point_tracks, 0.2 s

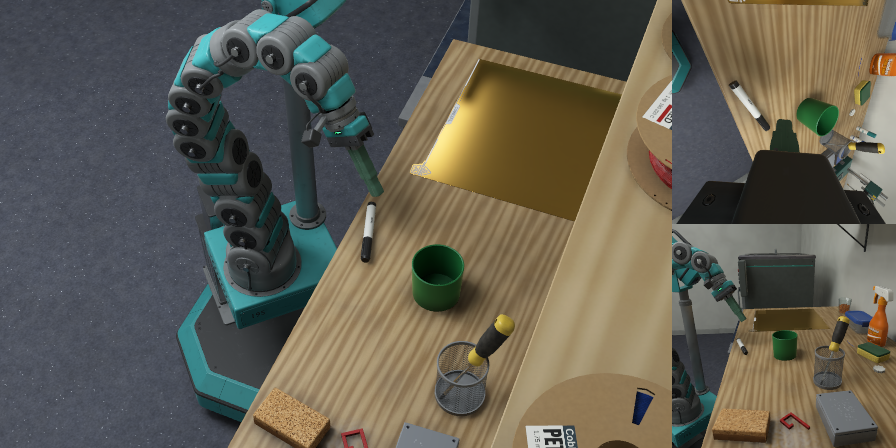R 70 -63 1764, 42 83 37, 63 3 -78, 0. Camera 2317, -4 -64 -77
0: (346.4, 129.4, 1.719)
1: (370.7, 187.7, 1.772)
2: (378.1, 187.8, 1.756)

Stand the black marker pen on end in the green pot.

0: (348.1, 127.2, 1.739)
1: (372.4, 183.2, 1.797)
2: (381.0, 182.3, 1.783)
